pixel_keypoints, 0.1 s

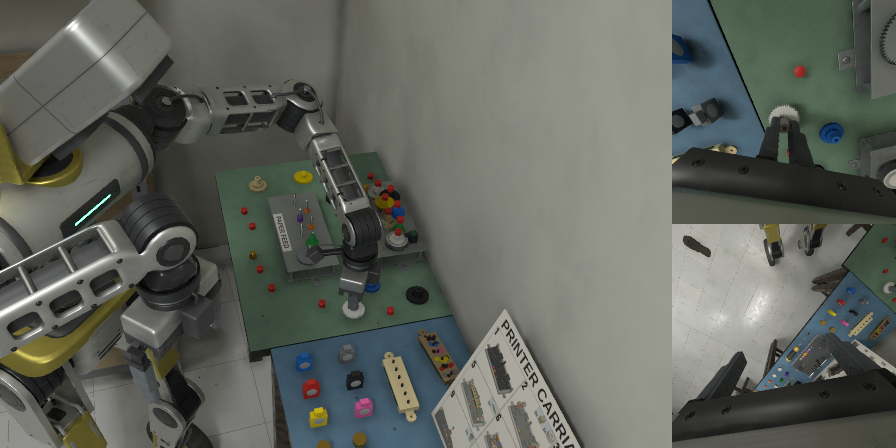R -185 156 815, -5 71 70, 47 -61 64, 110. L 38 155 1379, -5 71 70, 27 -67 69, 13. Base. Camera 1129, 5 -71 -70

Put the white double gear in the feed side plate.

R334596500 L519521487516576486513590489 B500500500
